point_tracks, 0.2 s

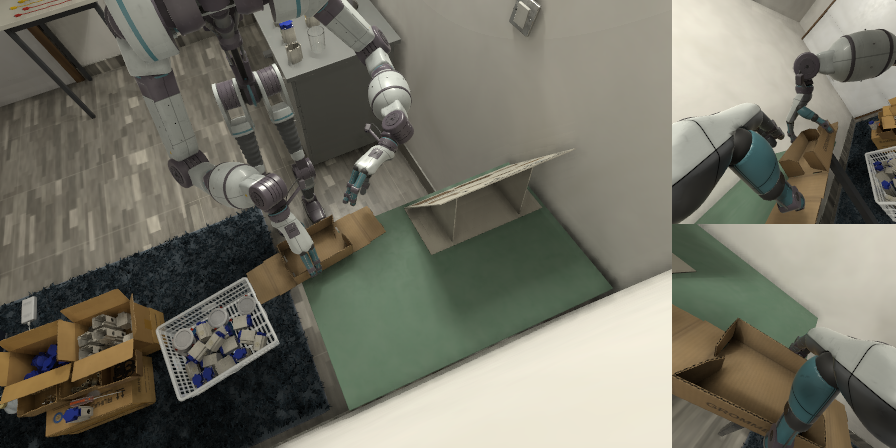R -97 89 1103, 9 45 89, 47 76 -44, 119, tips 17 -15 149, 29 135 150, 7 134 152. L 68 -97 1110, -27 84 48, 47 -32 82, 95, tips 23 0 154, 28 -120 156, 6 -111 154. Base. Camera 1820, -9 -45 -89
0: (298.3, 234.8, 0.997)
1: (296.1, 233.8, 1.134)
2: (314.6, 268.0, 1.073)
3: (0.017, -0.015, 0.149)
4: (0.029, 0.135, 0.150)
5: (0.007, 0.134, 0.152)
10: (367.3, 159.2, 1.053)
11: (362.9, 189.1, 1.157)
12: (348.1, 197.7, 1.062)
13: (0.023, 0.000, 0.154)
14: (0.028, -0.120, 0.156)
15: (0.006, -0.111, 0.154)
base: (0.000, 0.000, 0.000)

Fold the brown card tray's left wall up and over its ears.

0: (298.1, 235.4, 0.999)
1: (296.4, 234.8, 1.135)
2: (314.1, 267.9, 1.076)
3: (0.017, -0.007, 0.150)
4: (0.028, 0.123, 0.154)
5: (0.008, 0.129, 0.153)
10: (367.4, 159.3, 1.052)
11: (364.3, 188.3, 1.167)
12: (346.4, 198.8, 1.053)
13: (0.022, 0.012, 0.152)
14: (0.030, -0.130, 0.154)
15: (0.006, -0.130, 0.154)
